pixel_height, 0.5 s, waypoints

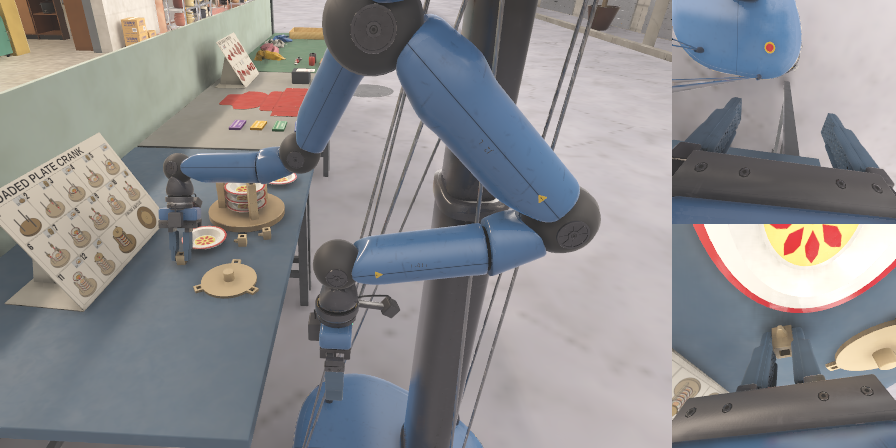R -389 660 971, 0 91 -41, 100 0 1, 22. L 8 618 563, 0 100 0, -6 0 -100, 94. Base. Camera 681, 1 50 87, 100 -1 0

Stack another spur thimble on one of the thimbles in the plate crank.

R179227092504515499494 L335368062 B500500500
